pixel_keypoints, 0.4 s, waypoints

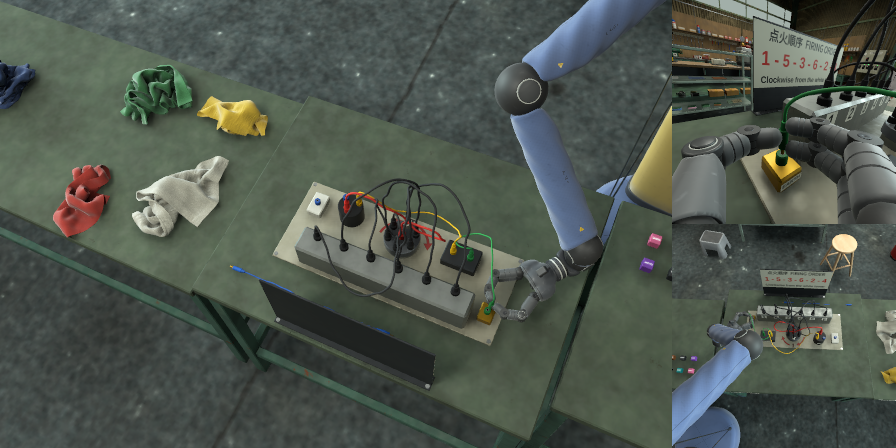R 401 208 1757, -88 48 -1, -44 -80 42, 3, tips 0 -14 159, 15 11 160, -15 13 160. Base. Camera 2623, -9 -47 -88

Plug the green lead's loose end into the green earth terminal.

R691588502652624503649617501t500508495i500494497m500492496 B500500500
